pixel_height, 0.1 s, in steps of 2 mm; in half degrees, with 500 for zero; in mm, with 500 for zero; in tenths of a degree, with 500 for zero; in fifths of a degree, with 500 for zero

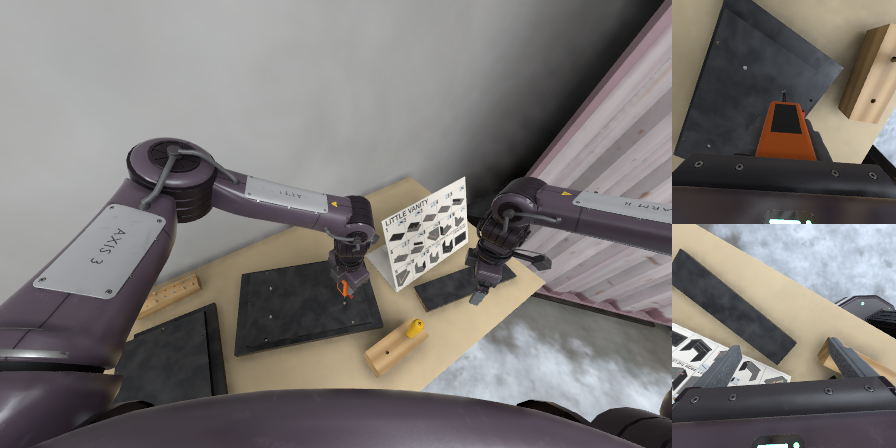R 382 568 272, 16 98 -8, -44 0 -90, 110. L 27 607 284, -3 100 -1, 60 1 -80, 42. Base. Head 0 50. Camera 1571, 0 77 64, 100 0 0

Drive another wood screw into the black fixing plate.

R476280502 L344285476499501499490 B500500500
